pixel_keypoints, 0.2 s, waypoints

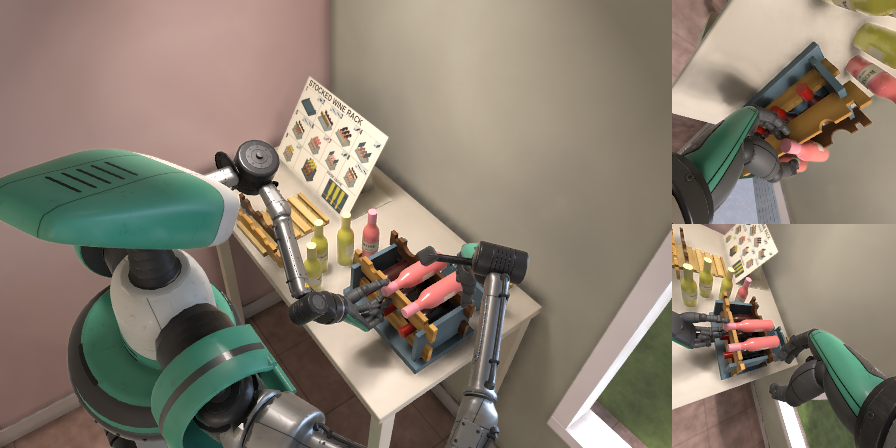R 237 119 965, 0 71 70, 17 -69 70, 41, tips 15 19 124, 24 75 125, 7 75 125, -10 40 66, -21 39 60. L 108 153 1187, 85 -41 33, -6 -71 -70, 42, tips 16 -18 124, 23 -75 125, 6 -75 125, -10 -40 66, -21 -39 60. Base. Camera 1093, 1 -71 -70

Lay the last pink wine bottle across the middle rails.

R639529500627613502627578498t500500500i500500500m499500500l500500500 L493638488538590493538614488t500500500i500500500m500500500r500500500l500500500 B500500500
